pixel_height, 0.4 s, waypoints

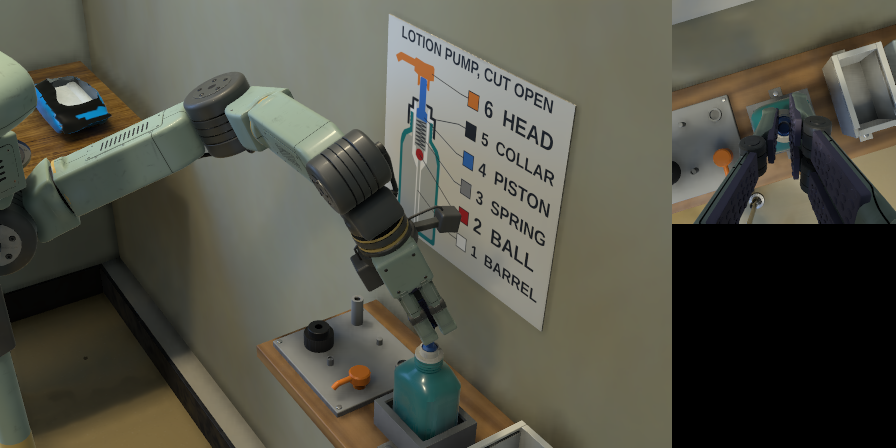R 117 683 877, 42 90 12, 26 1 -97, 8. Camera 871, 0 53 85, 100 0 0

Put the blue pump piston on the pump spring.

R432327178500500500492
